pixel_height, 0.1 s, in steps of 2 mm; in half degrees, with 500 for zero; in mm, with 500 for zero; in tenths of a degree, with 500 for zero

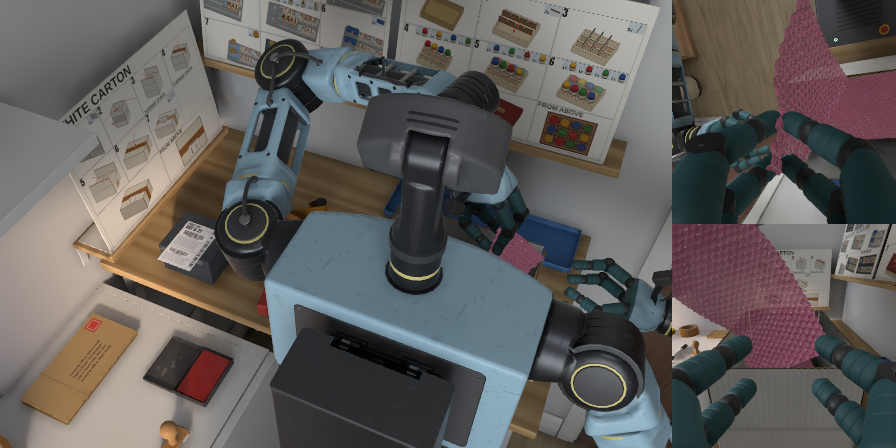R 379 892 679, -91 0 41, 41 0 91, 43, tips 19 -30 131, 19 30 131, -19 30 131, -19 -30 131. L 229 752 664, 30 93 -22, -75 37 55, 0, tips 18 5 131, 19 -8 132, -19 -8 132, -19 5 131. Base. Camera 1993, -1 74 68, 100 1 0

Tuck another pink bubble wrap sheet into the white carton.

R574286551500500500501t500500500i500500500m500500500r500500500 L495239613500496500500t500467475i500546458m500546458r500458460 B500500500
